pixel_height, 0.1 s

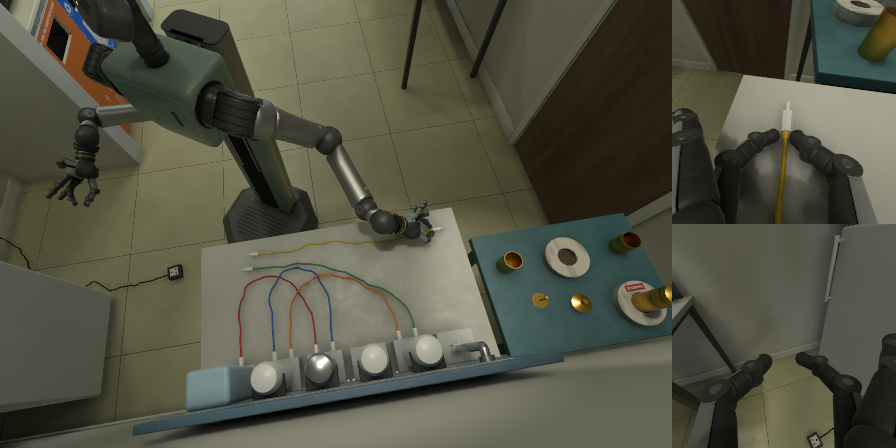R -964 1016 546, -9 35 -93, -100 1 10, 26, tips 0 -23 145, 23 102 129, 0 21 147, -23 103 129. L 278 1124 458, 77 63 14, 20 -2 -98, 10, tips 0 15 144, 23 -97 134, 0 -12 146, -23 -100 131. Base. Camera 1138, -5 92 40, 100 5 0

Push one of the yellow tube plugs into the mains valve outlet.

R080201123500500500501t500500500i500500500m500500500r500500500 L428228007502500502495t500498501i500495495m500503500r500497498 B500500500
